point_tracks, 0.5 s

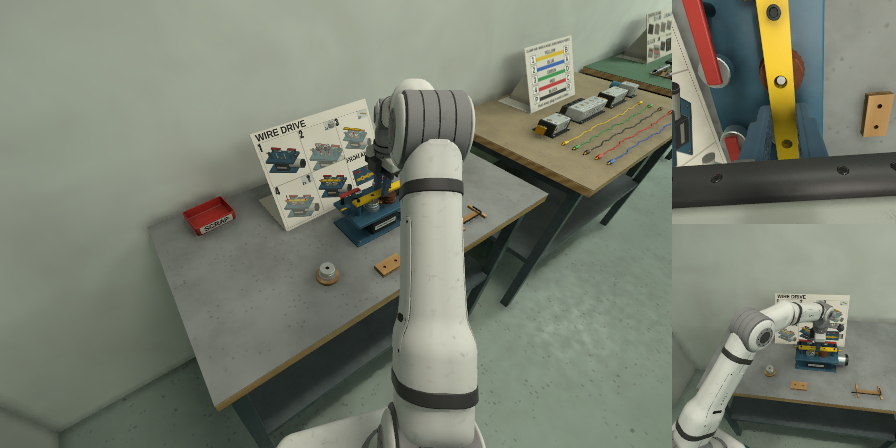R 129 -99 915, 0 72 69, 56 57 -60, 21. Base. Camera 696, 0 -73 -69
0: (384.7, 151.6, 0.832)
1: (375.7, 184.7, 0.927)
2: (385.0, 192.0, 0.903)
base: (0.000, 0.000, 0.000)

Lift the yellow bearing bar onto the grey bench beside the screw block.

0: (388.5, 147.0, 0.794)
1: (381.0, 183.9, 0.883)
2: (385.8, 187.6, 0.871)
